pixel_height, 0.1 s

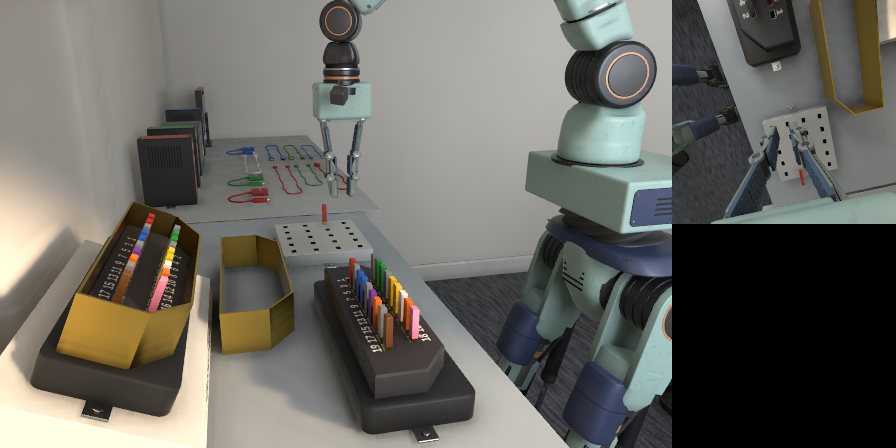R 9 236 947, 0 100 -1, -98 0 -20, 20. Base. Camera 394, 0 31 95, 100 1 0

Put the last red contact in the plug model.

R335179155501500500500 B500500500
